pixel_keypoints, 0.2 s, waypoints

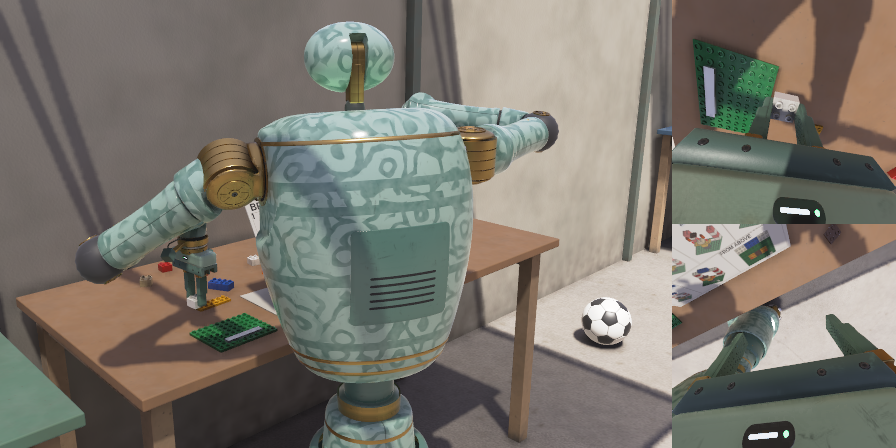R 206 -77 1766, 1 96 27, 86 -14 48, 110. L -327 174 1627, 0 96 28, -74 -19 64, 31. Base. Camera 692, -1 -96 -28

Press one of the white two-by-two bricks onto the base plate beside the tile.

R580384500558458500599449500 L367547475364617473375624476 B500500500
